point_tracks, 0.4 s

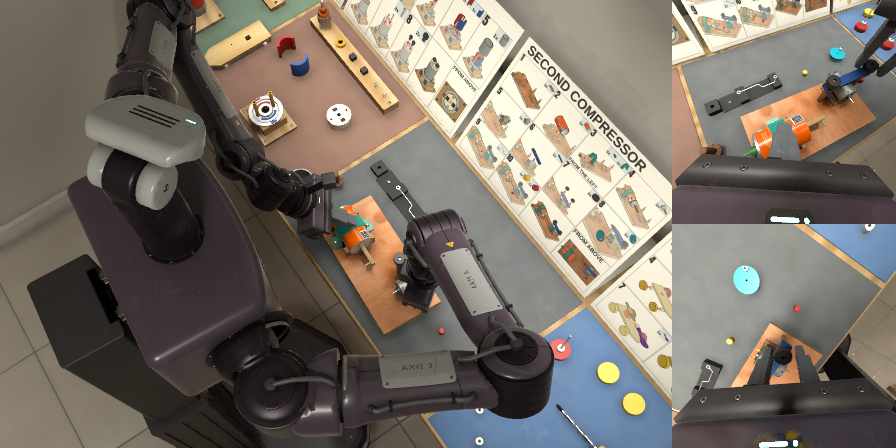R 164 132 1478, 6 39 92, -38 86 -34, 32. L 27 -6 1547, 70 28 66, 0 92 -39, 0. Base. Camera 1516, -7 -39 -92
0: (425.1, 272.0, 1.368)
1: (427.2, 281.3, 1.487)
2: (417.8, 305.9, 1.470)
10: (304.3, 201.7, 1.468)
11: (348.8, 224.5, 1.543)
12: (348.7, 215.1, 1.551)
base: (0.000, 0.000, 0.000)

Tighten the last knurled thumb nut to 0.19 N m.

0: (425.6, 271.9, 1.367)
1: (416.1, 281.7, 1.487)
2: (429.8, 305.0, 1.468)
10: (305.1, 202.7, 1.474)
11: (348.8, 225.5, 1.550)
12: (348.7, 216.1, 1.558)
